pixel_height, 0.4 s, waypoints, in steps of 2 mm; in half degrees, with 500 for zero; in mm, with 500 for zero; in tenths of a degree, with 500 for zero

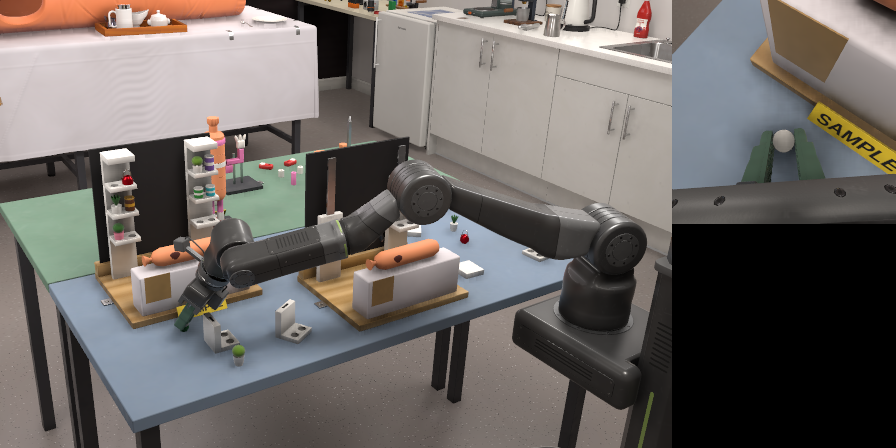R -286 821 1375, -48 86 16, 30 0 95, 21. Base. Camera 1607, 1 40 92, 100 -3 0

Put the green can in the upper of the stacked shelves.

R189304409500502500496 B500500500
